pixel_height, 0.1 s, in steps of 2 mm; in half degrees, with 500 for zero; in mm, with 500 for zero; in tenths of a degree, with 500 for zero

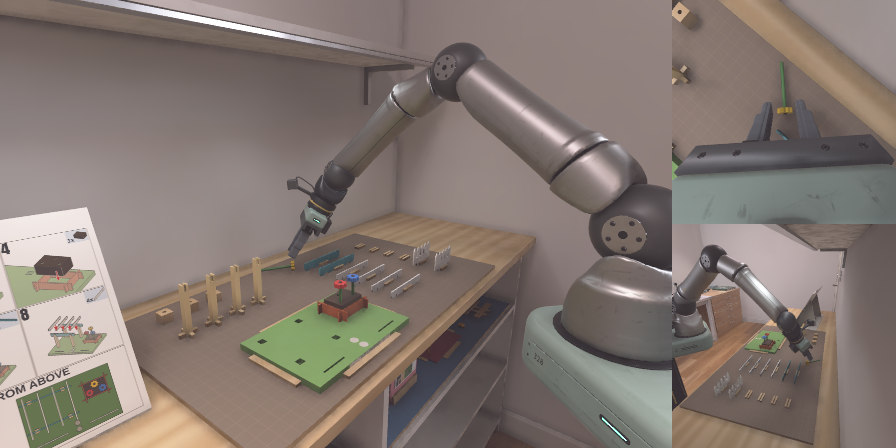R -106 339 959, -52 85 -6, -11 0 99, 30. Base. Camera 1202, 0 27 96, 100 0 0

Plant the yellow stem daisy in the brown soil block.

R293254425 B500500500
